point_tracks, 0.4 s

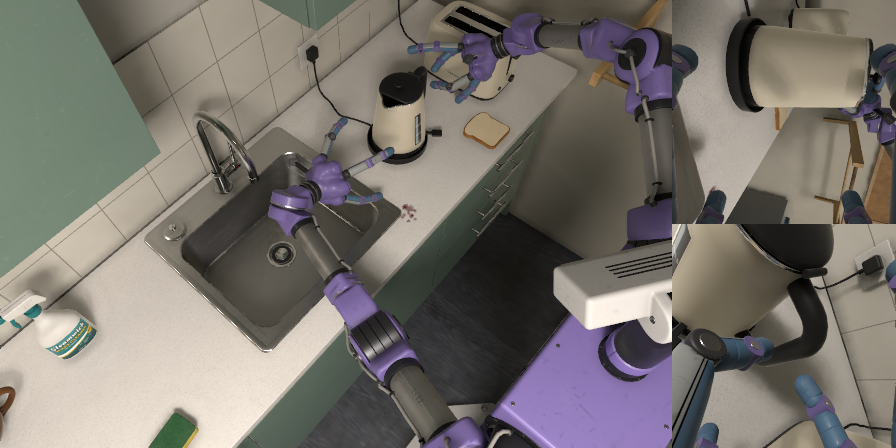R 285 -419 1512, -74 22 63, 11 -89 44, 36, tips 0 -27 179, 122 0 174, 0 29 178, -122 0 174. L 65 -170 1424, 67 -48 57, -43 -87 -23, 195, tips 0 110 179, 110 0 179, 0 -110 179, -110 0 179. Camera 1262, -7 -52 -85
0: (473.9, 57.4, 1.436)
1: (435.1, 82.7, 1.499)
2: (435.8, 67.5, 1.524)
3: (0.000, -0.027, 0.179)
4: (0.122, 0.000, 0.174)
5: (0.000, 0.029, 0.178)
6: (-0.122, 0.000, 0.174)
10: (328.9, 178.7, 1.356)
11: (341.8, 122.3, 1.400)
12: (375.9, 194.8, 1.449)
13: (0.000, 0.110, 0.179)
14: (0.110, 0.000, 0.179)
15: (0.000, -0.110, 0.179)
16: (-0.110, 0.000, 0.179)

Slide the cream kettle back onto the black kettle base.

0: (492.1, 39.9, 1.382)
1: (451.4, 71.5, 1.436)
2: (451.0, 49.1, 1.475)
3: (0.000, -0.045, 0.179)
4: (0.145, 0.000, 0.159)
5: (0.000, 0.045, 0.179)
6: (-0.145, 0.000, 0.159)
10: (325.6, 185.0, 1.334)
11: (340.9, 127.7, 1.376)
12: (374.5, 202.1, 1.422)
14: (0.109, 0.000, 0.179)
15: (0.000, -0.109, 0.179)
16: (-0.109, -0.001, 0.179)
